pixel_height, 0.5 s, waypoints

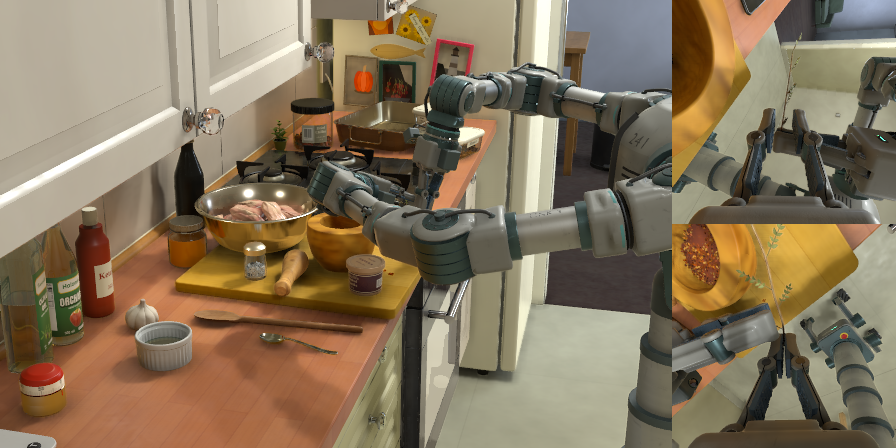R 159 602 1771, -23 97 -7, 83 23 51, 1. L 123 597 1785, 62 39 68, 33 -92 23, 20. Base. Camera 741, 0 34 94, 100 1 0

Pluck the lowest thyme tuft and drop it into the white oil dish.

R422209139500500500499 L402203145500500500480 B500500500
